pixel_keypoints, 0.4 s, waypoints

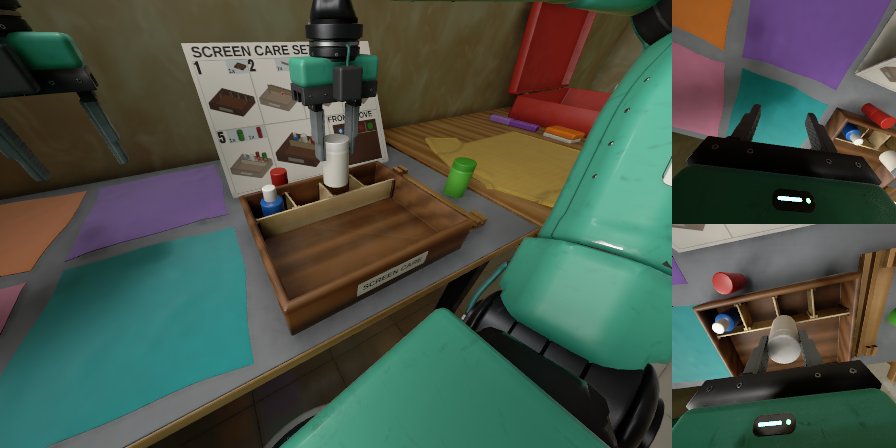R -1 -122 364, 1 76 65, 88 -31 36, 42. L -316 -79 277, 0 77 64, 80 -39 47, 66. Base. Head -36 40. Camera 279, 0 -76 -65

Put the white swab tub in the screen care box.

R465266519457401520487392512 L150215498287392499195418499 B500500500
